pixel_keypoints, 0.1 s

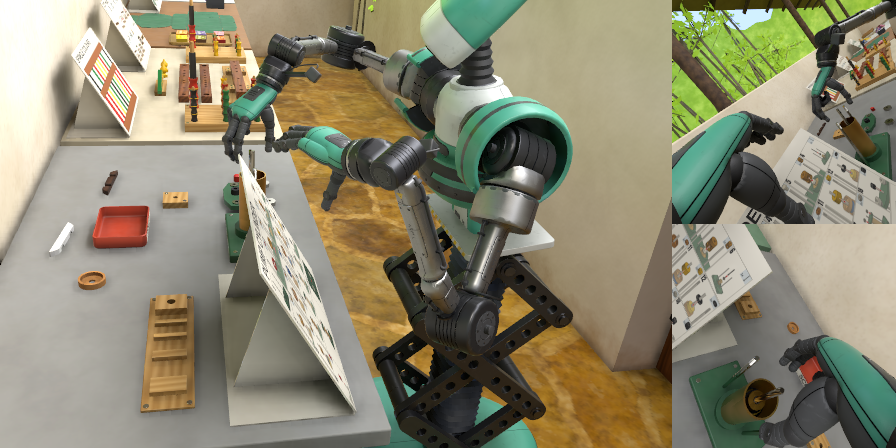R -176 -153 1362, -6 89 45, -69 29 -67, 73, tips 15 3 124, 24 90 125, 6 91 125, -10 40 66, -22 40 59. L -44 -82 1061, -46 48 75, 49 84 -23, 96, tips 15 12 123, 21 -106 124, 4 -106 125, -13 -107 122, -28 -104 102. Base. Camera 1536, 7 -89 -46

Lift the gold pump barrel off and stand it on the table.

R416327510432402508400415511t500499500i500500500m500500500r500500500l500500500 L506361500 B500500500
